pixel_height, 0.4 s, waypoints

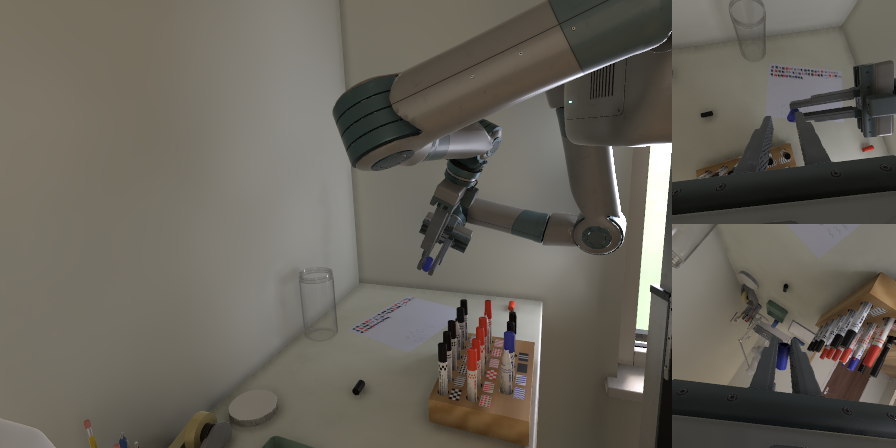R 198 325 956, -54 40 -74, 83 42 -38, 18. L 198 246 903, -28 87 41, 56 -20 81, 35. Base. Camera 530, -2 21 98, 100 8 0

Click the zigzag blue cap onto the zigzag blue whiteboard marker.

R413257230485497518494 L416249256505501503500
